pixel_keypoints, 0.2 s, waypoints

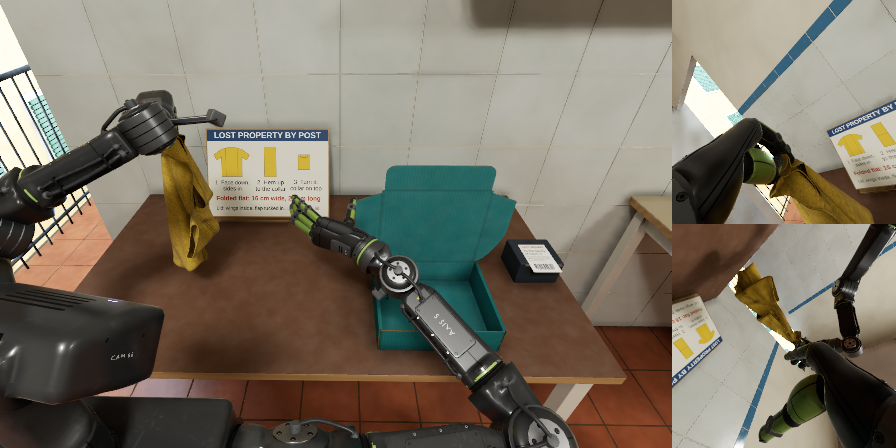R -22 -39 758, -15 -78 61, -99 10 -11, 96, tips 15 -12 123, 21 106 124, 4 106 125, -13 107 122, -28 104 102. L -342 -194 764, -23 26 94, 28 94 -19, 0, tips 9 -57 116, 23 -49 122, 3 -64 127, -13 -53 122, -27 -55 109. Base. Camera 1572, -1 -80 -60

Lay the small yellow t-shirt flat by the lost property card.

R486556533495466501443496522t500500500i500500500r500500500 L323308500t511479486i497514492m501517492r500500500 B500501500
